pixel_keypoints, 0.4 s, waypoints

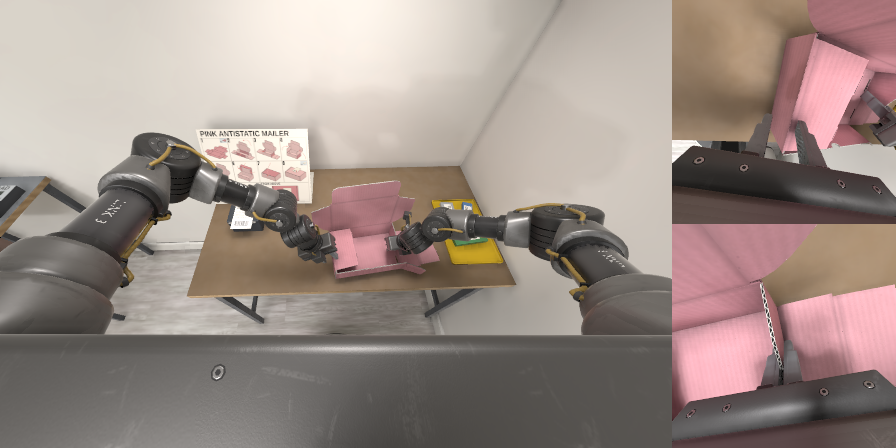R 222 78 857, -6 18 98, 99 -14 9, 2. L -22 113 757, 37 45 81, 91 -32 -24, 33. Base. Head 0 57. Camera 780, 0 -54 -84

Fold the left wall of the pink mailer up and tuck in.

R567526510554531509557531508 L481528507500546510489552504 B500500499
